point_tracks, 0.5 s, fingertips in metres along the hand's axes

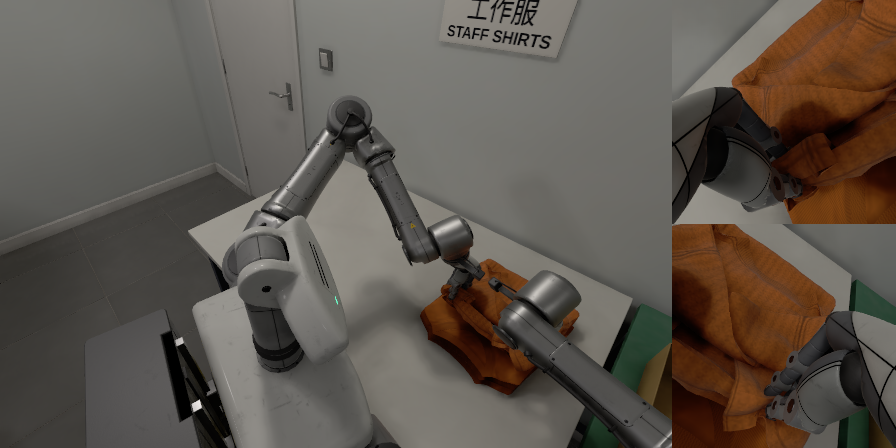R 414 267 743, -14 83 53, 81 -21 55, 0, tips 17 40 135, 26 55 136, 5 55 136, -12 51 131. L 314 181 858, -14 83 53, -80 22 -56, 1, tips 17 -39 135, 26 -55 136, 8 -57 136, -12 -53 132. Base. Camera 792, -2 -78 -63
0: (542.6, 303.2, 0.679)
1: (514.9, 342.0, 0.737)
2: (519.3, 338.5, 0.748)
3 thumb: (0.017, 0.040, 0.135)
4 index: (0.026, 0.055, 0.136)
5 middle: (0.005, 0.055, 0.136)
6 ring: (-0.012, 0.051, 0.131)
10: (471.1, 256.3, 0.794)
11: (452.2, 293.3, 0.852)
12: (456.9, 290.6, 0.864)
13 thumb: (0.017, -0.039, 0.135)
14 index: (0.026, -0.055, 0.136)
15 middle: (0.008, -0.057, 0.136)
16 ring: (-0.012, -0.053, 0.132)
base: (0.000, 0.000, 0.000)

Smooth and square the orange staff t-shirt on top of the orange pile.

0: (546.3, 300.5, 0.691)
1: (514.1, 341.9, 0.734)
2: (517.7, 339.6, 0.747)
3 thumb: (0.022, 0.083, 0.112)
4 index: (0.018, 0.030, 0.123)
5 middle: (0.006, 0.040, 0.128)
10: (475.1, 255.2, 0.807)
11: (451.3, 293.5, 0.849)
12: (455.3, 292.1, 0.863)
13 thumb: (0.023, -0.083, 0.112)
14 index: (0.018, -0.030, 0.123)
15 middle: (0.006, -0.044, 0.129)
16 ring: (-0.011, -0.052, 0.131)
